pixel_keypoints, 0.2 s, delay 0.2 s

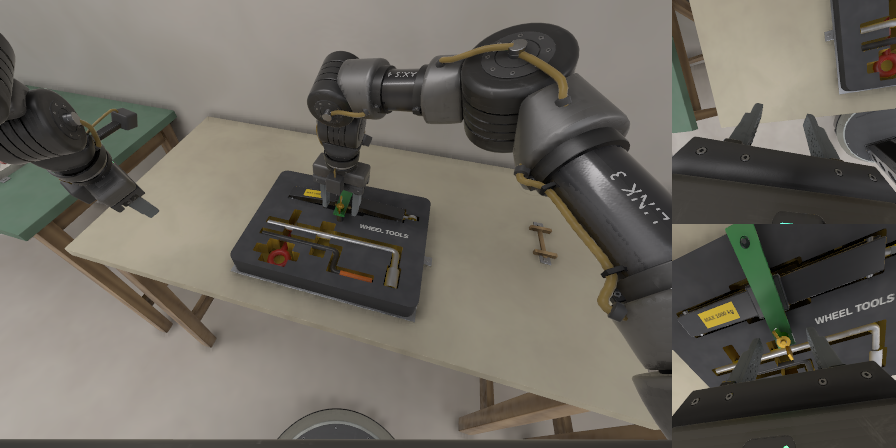R 11 -44 673, 0 64 77, 92 30 -24, 62. L -360 -46 527, -6 31 95, 74 65 -16, 58. Base. Head 0 50. Camera 597, 0 -64 -77

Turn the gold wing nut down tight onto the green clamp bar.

R505406491486460494522476490 L254412501 B500500500
